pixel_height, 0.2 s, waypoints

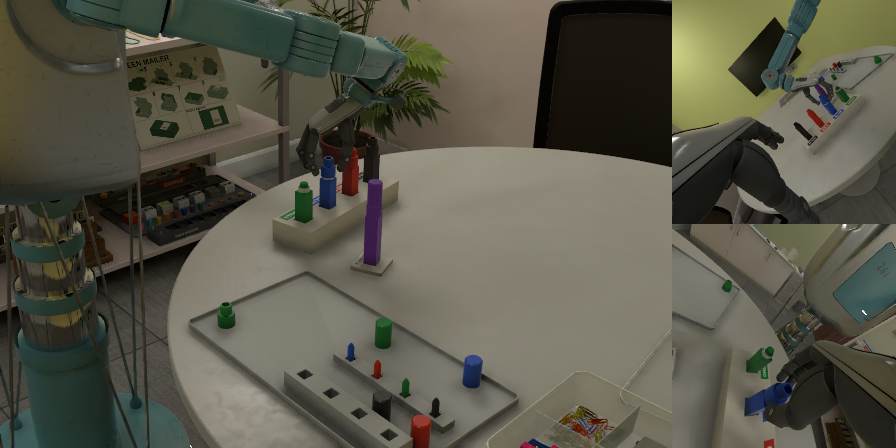R -2 620 1474, -1 100 1, -96 -1 -29, 36, tips 15 21 125, 21 72 126, 4 72 125. L -105 513 1802, 19 97 -18, -72 26 64, 96, tips 15 12 123, 21 -106 124, 4 -106 125. Base. Camera 747, 1 45 89, 100 -2 0

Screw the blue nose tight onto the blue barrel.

R328166126500419498501t500500500i500500500m500500500 L281060234500501500500 B501500500
